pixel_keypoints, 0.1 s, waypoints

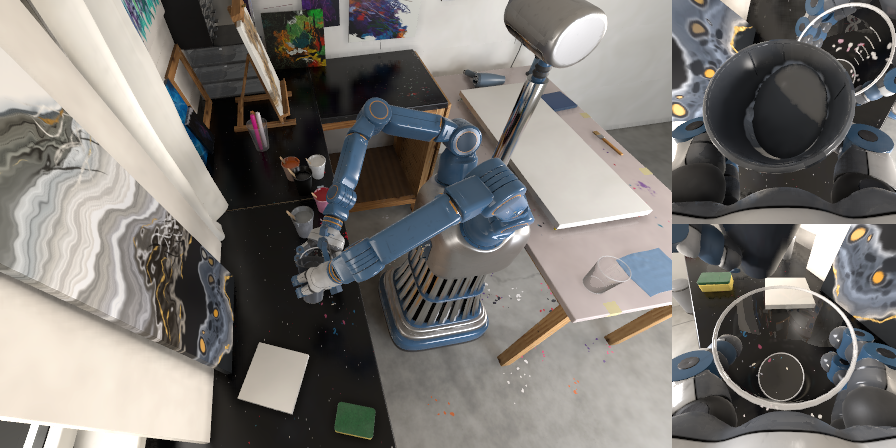R -53 121 965, -32 93 -19, -93 -27 24, 81, tips 0 -52 116, 15 52 117, -15 50 117. L -56 148 847, -51 35 79, 79 -17 58, 53, tips 0 38 116, 15 -39 118, -15 -36 117. Camera 972, -3 -61 -79

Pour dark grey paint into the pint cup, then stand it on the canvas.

R494503502494567502468553499t500503500i500497500m500498500 L501568499487580495468588504t500493498i500507499m500506499
